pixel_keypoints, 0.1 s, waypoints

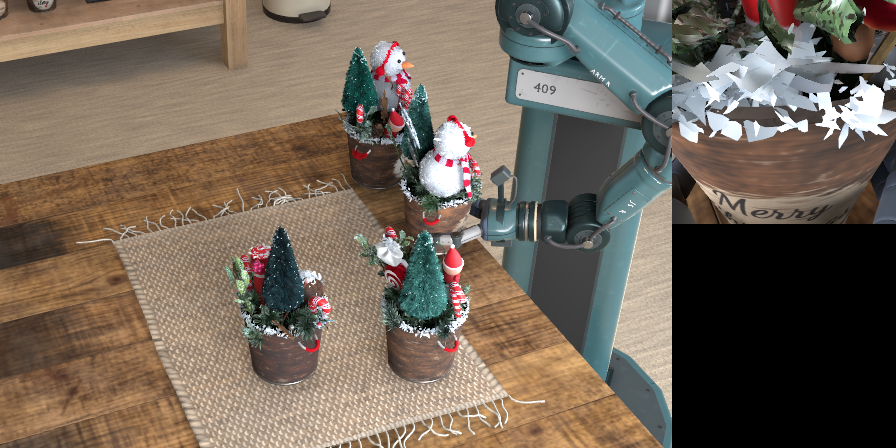R 146 -9 1679, -98 -3 22, 20 -58 79, 85, tips 0 -50 122, 10 50 124, -10 48 124. Camera 1021, 2 -81 -59

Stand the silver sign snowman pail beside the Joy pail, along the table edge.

R676497501591518505599468498t500531498i500473500m500473499
